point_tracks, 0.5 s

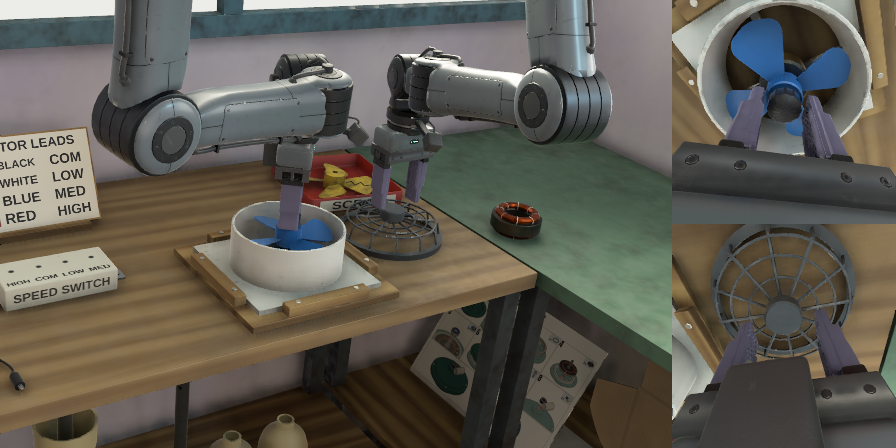R 100 -46 1575, -11 90 43, 82 -16 55, 62. L -69 -15 1399, -11 90 43, -4 43 -90, 41. Base. Camera 696, 11 -90 -43
0: (404.9, 128.0, 1.523)
1: (375.5, 199.0, 1.553)
2: (413.7, 191.7, 1.597)
10: (296.3, 137.5, 1.347)
11: (287.2, 221.7, 1.371)
12: (290.6, 204.7, 1.426)
base: (0.000, 0.000, 0.000)

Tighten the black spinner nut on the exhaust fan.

0: (405.1, 128.0, 1.523)
1: (375.7, 198.9, 1.553)
2: (413.9, 191.7, 1.597)
10: (296.1, 137.4, 1.348)
11: (306.7, 218.9, 1.387)
12: (271.7, 207.4, 1.411)
